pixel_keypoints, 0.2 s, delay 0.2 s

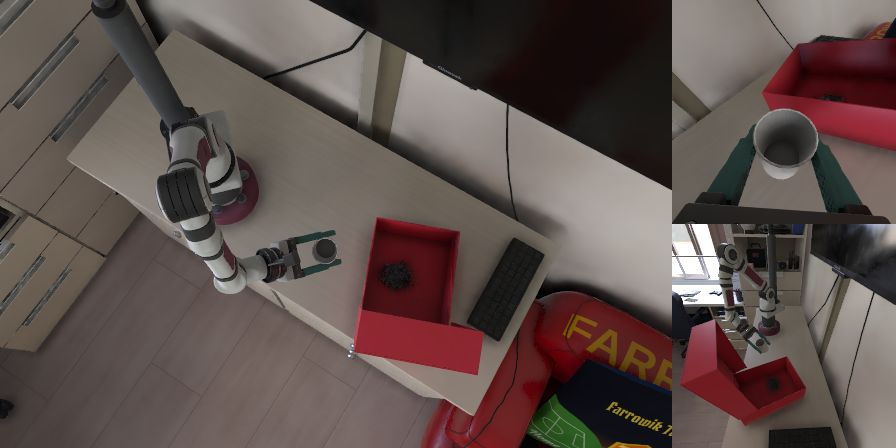R -8 52 1164, 79 -18 58, 20 98 4, 52. Camera 2006, 0 -29 -96

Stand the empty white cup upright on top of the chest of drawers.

R449565523488530534497572520
